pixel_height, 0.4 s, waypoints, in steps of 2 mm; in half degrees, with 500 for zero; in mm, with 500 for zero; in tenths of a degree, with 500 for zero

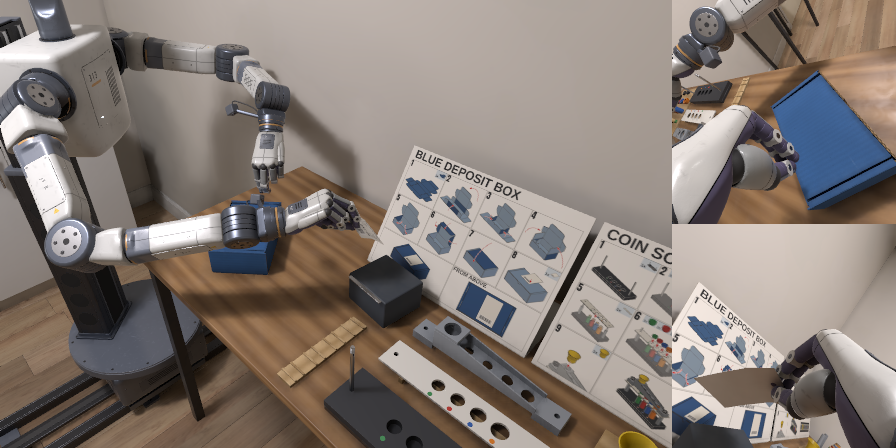R 30 566 795, 83 55 9, 54 -83 11, 0, tips 15 40 124, 23 51 125, 6 51 125, -10 43 56, -22 42 51. L -181 634 1046, 0 100 0, 8 0 100, 0, tips 15 -42 124, 24 -51 126, 7 -52 125, -10 -41 61, -21 -40 55. Base. Camera 1553, 0 58 81, 100 0 0

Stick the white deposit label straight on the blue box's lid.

R351218495500503501500t499508497i499495498m500496498r500500500l501499501 L264186460500500500501t500497498i499503499m500502499r500500500l500500500 B500500500
